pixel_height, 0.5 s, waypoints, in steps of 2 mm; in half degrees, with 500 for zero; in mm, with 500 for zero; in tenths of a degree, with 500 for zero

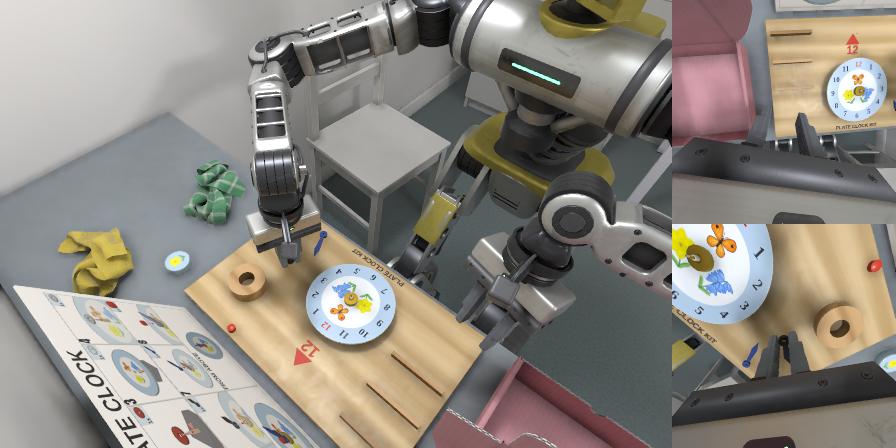R -87 610 431, 0 100 0, -90 0 -43, 14. L 183 507 245, -26 95 -16, -52 0 86, 35. Base. Camera 1387, -1 77 64, 100 1 0

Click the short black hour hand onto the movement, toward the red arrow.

R306263393500431500486 B500500500
